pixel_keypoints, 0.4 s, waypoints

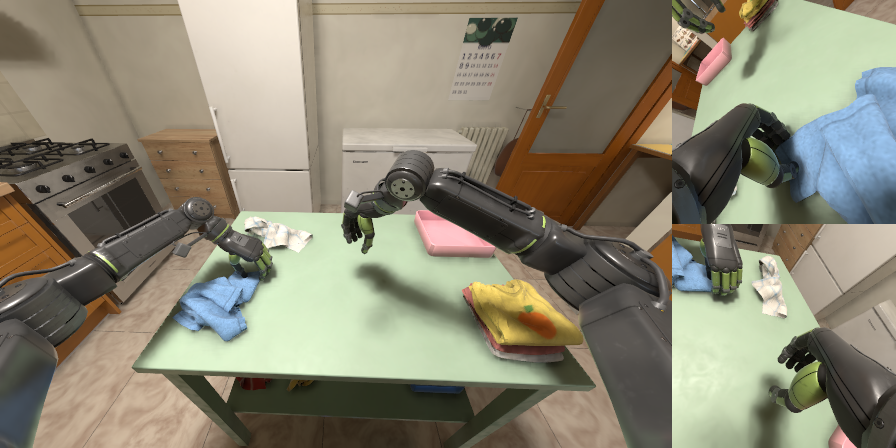R 52 46 539, 1 85 52, -55 -43 71, 35, tips 15 22 124, 21 72 125, 4 72 126, -12 72 122, -28 74 110. L -237 145 639, 0 81 59, -100 -3 5, 34, tips 15 -22 124, 21 -71 125, 4 -71 125, -12 -72 122, -27 -74 109. Base. Camera 1307, 0 -81 -58

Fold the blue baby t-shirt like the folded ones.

R523459500529537495513518505t500500500i500500500m500500500r500500500l500500500 L406527502409574501425576502t501496500i500504500m500504500r500505500l500505500
